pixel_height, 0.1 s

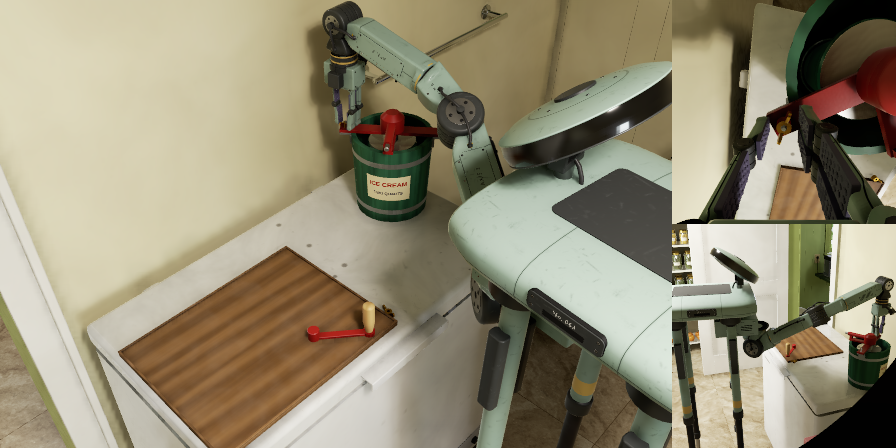R -10 824 1453, 0 100 0, 82 0 -58, 31. Base. Camera 1067, -3 62 78, 100 4 0

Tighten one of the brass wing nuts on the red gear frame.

R345117241500437500518 B500500500
